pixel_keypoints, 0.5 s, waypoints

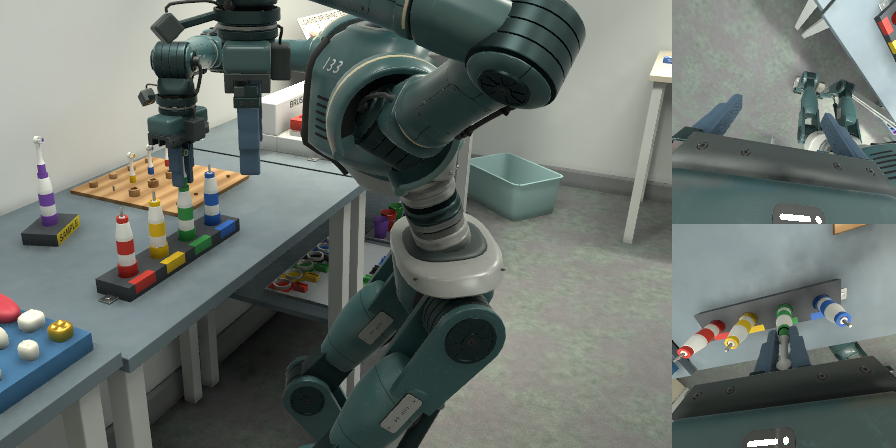R -274 -82 1264, -2 91 40, 44 -36 82, 16. L -95 -88 800, -1 92 40, -8 -40 91, 110. Base. Camera 1381, 1 -92 -40

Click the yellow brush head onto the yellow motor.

R341322496339426494354416499 L412221500 B500500500
